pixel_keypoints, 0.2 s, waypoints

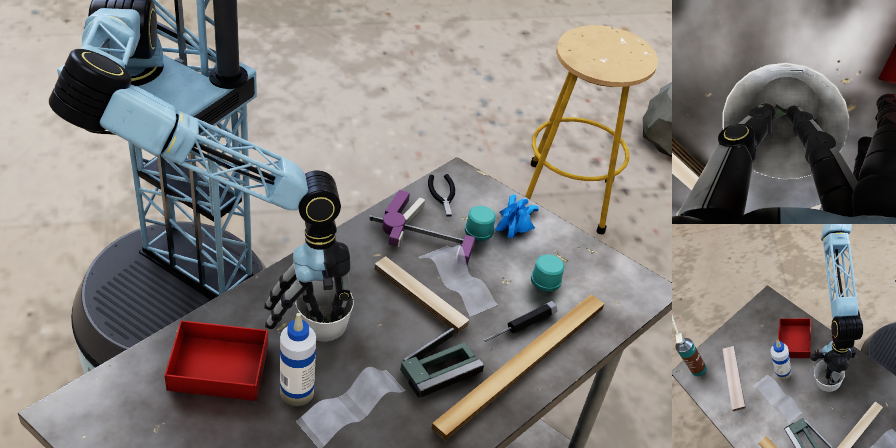R -23 178 1984, 4 82 57, -99 9 -6, 13, tips 0 -23 187, 30 113 166, 0 13 189, -30 113 166. Camera 1553, 4 -71 -70

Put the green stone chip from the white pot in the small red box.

R485554497493623497483624498t500502500i500500500m500500500r500500500
